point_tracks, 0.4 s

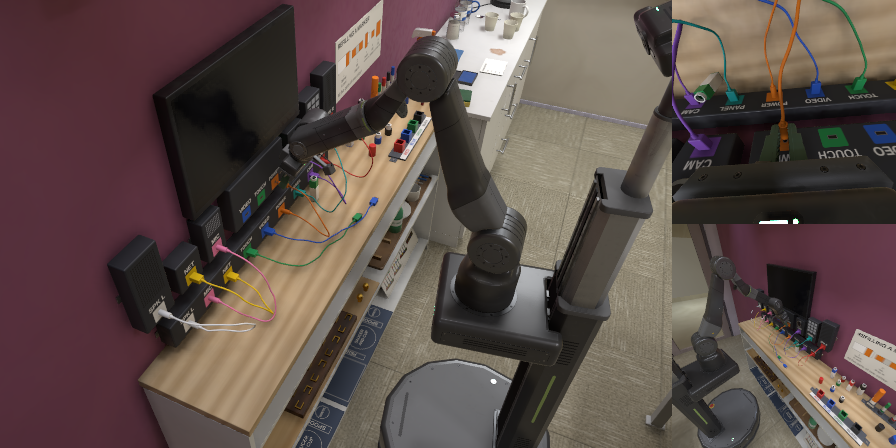R -140 -115 1510, -40 54 74, -42 61 -67, 11. Base. Camera 1113, 0 -74 -67
0: (299.2, 153.4, 1.421)
1: (286.7, 178.0, 1.520)
2: (281.3, 184.2, 1.499)
base: (0.000, 0.000, 0.000)

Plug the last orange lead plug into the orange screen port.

0: (294.7, 151.8, 1.424)
1: (281.6, 177.4, 1.520)
2: (278.1, 181.5, 1.507)
